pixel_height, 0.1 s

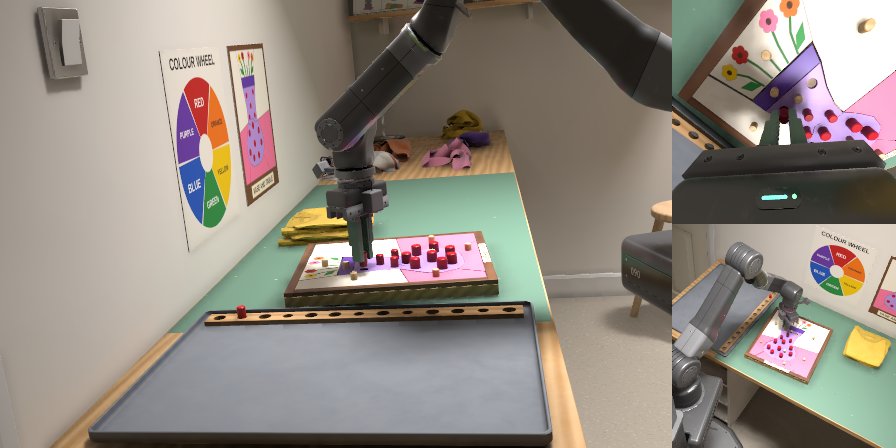R 10 362 1303, 0 100 -1, 67 1 74, 13. Base. Camera 420, -2 23 97, 99 10 0

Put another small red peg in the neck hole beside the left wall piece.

R362254055500500500495
